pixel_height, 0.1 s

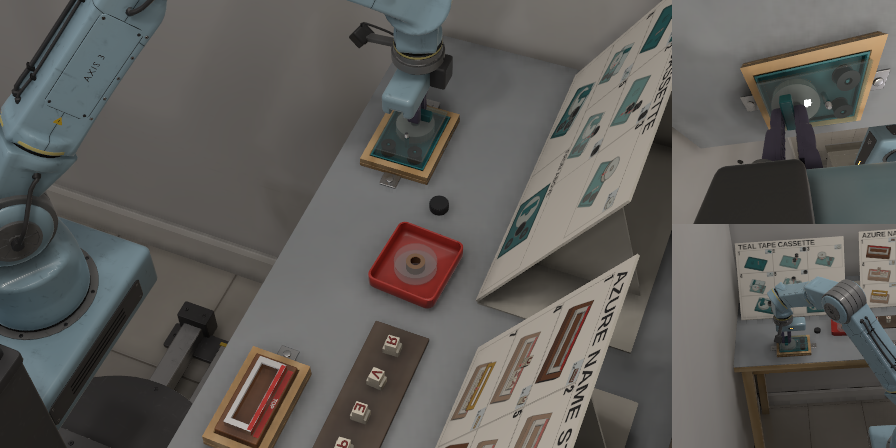R 52 1103 1073, 1 100 0, -40 1 -91, 11. Camera 1146, -4 78 62, 100 6 0

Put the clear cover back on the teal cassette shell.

R418106041500500500515
